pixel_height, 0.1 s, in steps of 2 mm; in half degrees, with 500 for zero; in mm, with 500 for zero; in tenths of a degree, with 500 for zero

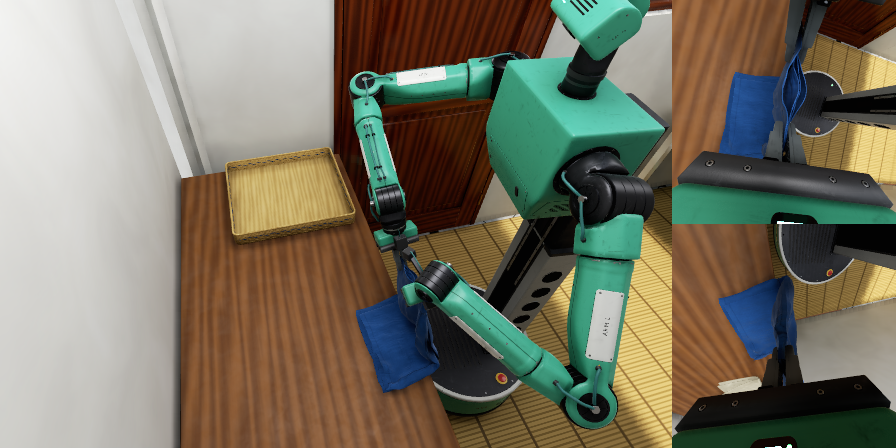R 194 921 667, 24 91 -33, 95 -14 29, 5. L 226 911 558, 3 92 40, 95 -15 28, 5. Base. Camera 1944, 1 75 67, 100 -1 0

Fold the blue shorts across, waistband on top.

R392268505501500495495 L409299511502499495495 B500500500
